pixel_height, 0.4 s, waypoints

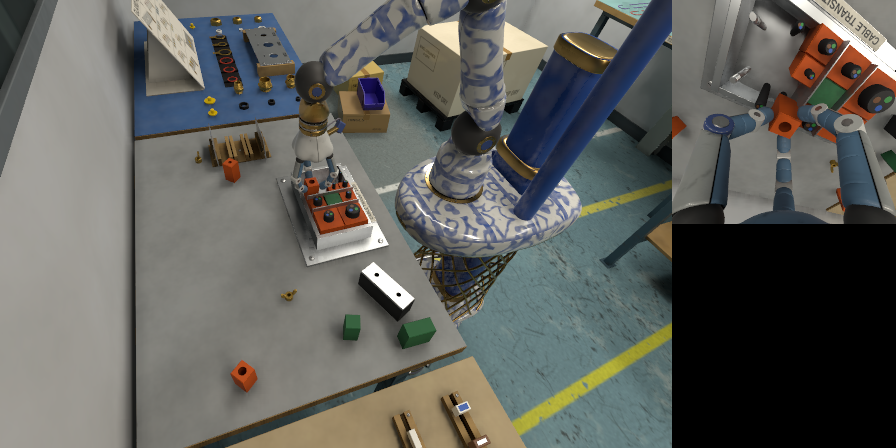R -18 603 635, 0 100 -3, 32 -3 -95, 33, tips 0 -22 146, 22 14 146, -22 12 147. Base. Camera 705, 5 77 64, 100 -7 0

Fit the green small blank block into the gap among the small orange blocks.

R311175121500500500512t500493501i504501500m495504499 B500500500
